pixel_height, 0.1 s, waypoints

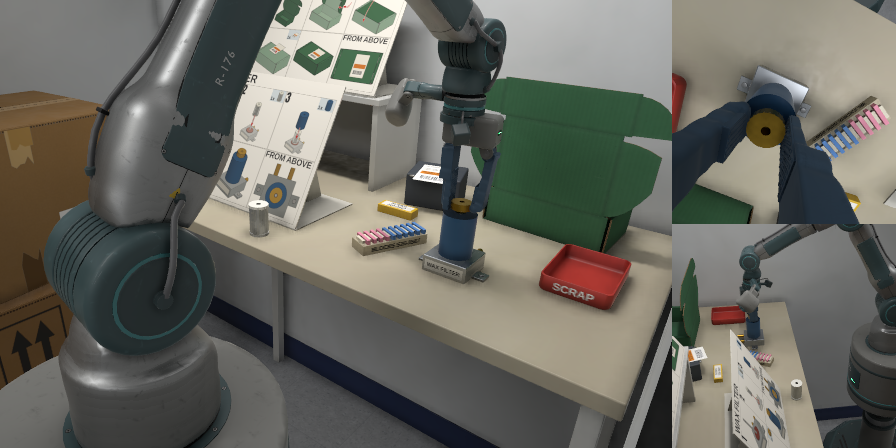R 204 310 805, 1 100 0, -86 0 51, 33. Camera 432, 1 41 91, 100 -3 0

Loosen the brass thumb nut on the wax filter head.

R452202124499412501494
